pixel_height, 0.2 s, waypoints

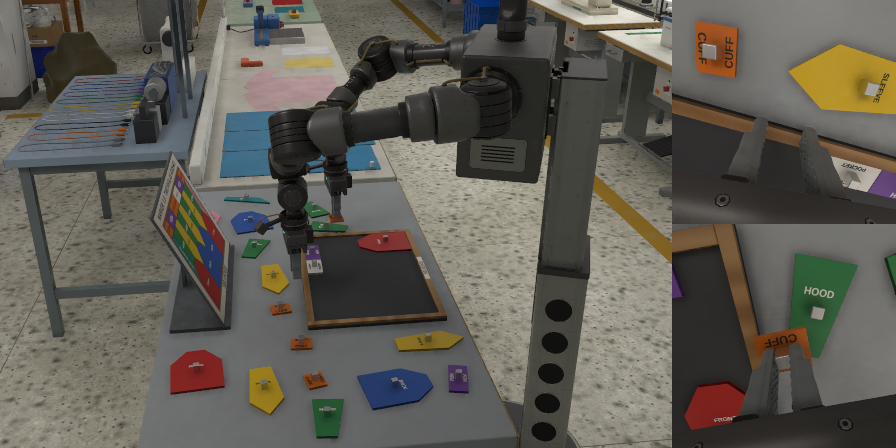R -16 888 1983, 0 100 0, -18 0 98, 12. L -115 893 1650, 0 100 0, -18 0 98, 31. Base. Camera 955, -1 42 91, 100 2 0

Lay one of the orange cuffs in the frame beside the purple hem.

R321219067500501501488 L286279061500499500500 B500500499
